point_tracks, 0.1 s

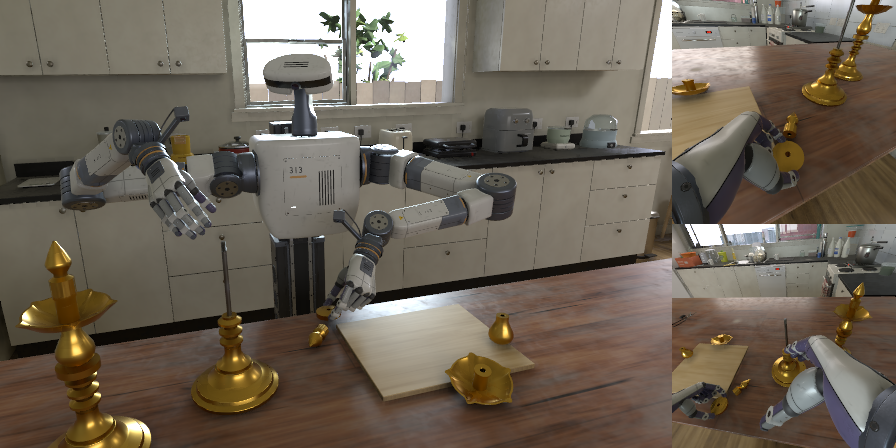R -244 -16 895, 65 70 30, 13 28 -95, 96, tips 15 -12 123, 21 106 124, 4 106 125, -13 107 122, -28 104 102. L -13 186 1027, -60 79 10, -18 -25 95, 30, tips 14 -16 124, 14 -77 125, 6 -45 63, -10 -42 56, -22 -42 51. Base. Camera 505, -2 -96 -29
0: (158.4, 167.8, 0.859)
1: (209.9, 206.9, 0.950)
2: (202.1, 223.1, 0.840)
3: (0.015, -0.012, 0.123)
4: (0.021, 0.106, 0.124)
5: (0.004, 0.106, 0.125)
6: (-0.013, 0.107, 0.122)
7: (-0.028, 0.104, 0.102)
10: (362.7, 265.1, 1.015)
11: (327.3, 303.5, 1.051)
12: (331.2, 313.3, 1.003)
13: (0.014, -0.016, 0.124)
14: (0.014, -0.077, 0.125)
15: (0.006, -0.045, 0.063)
16: (-0.010, -0.042, 0.056)
17: (-0.022, -0.042, 0.051)
base: (0.000, 0.000, 0.000)

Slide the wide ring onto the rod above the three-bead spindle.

0: (158.4, 167.7, 0.859)
1: (209.9, 206.8, 0.950)
2: (202.1, 222.9, 0.840)
10: (362.7, 263.9, 1.015)
11: (327.9, 303.8, 1.043)
12: (330.6, 310.6, 1.010)
13: (0.016, -0.045, 0.117)
14: (0.018, -0.048, 0.117)
16: (-0.010, -0.041, 0.057)
17: (-0.021, -0.041, 0.051)
